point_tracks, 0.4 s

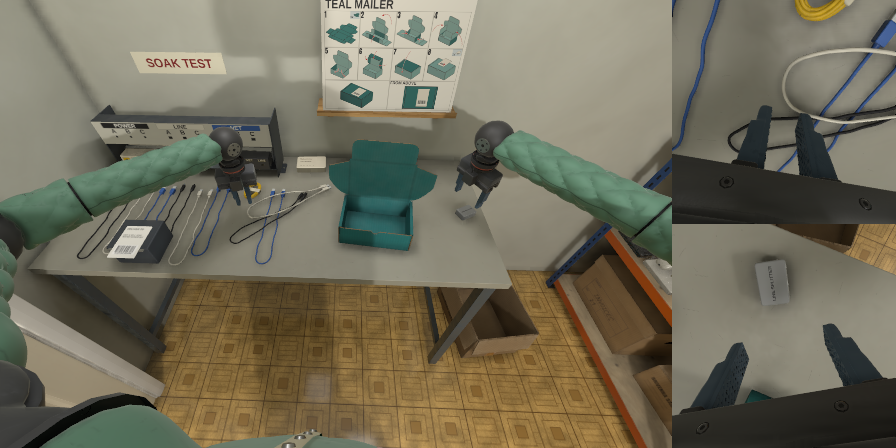R 405 -87 903, 6 60 80, 51 67 -54, 72. L -296 -76 949, 0 67 74, 97 -17 15, 24. Base. Head 10 48. Camera 736, 0 -67 -75
0: (480.9, 164.9, 0.807)
1: (456.6, 185.6, 0.927)
2: (479.3, 204.2, 0.878)
10: (233.2, 169.2, 0.860)
11: (249.9, 198.1, 0.952)
12: (235.9, 200.3, 0.946)
base: (0.000, 0.000, 0.000)
head: (0.183, 0.833)

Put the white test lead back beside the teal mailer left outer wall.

0: (480.4, 158.8, 0.833)
1: (456.9, 181.7, 0.951)
2: (476.2, 200.1, 0.895)
10: (233.3, 169.3, 0.860)
11: (249.9, 198.2, 0.953)
12: (235.9, 200.4, 0.946)
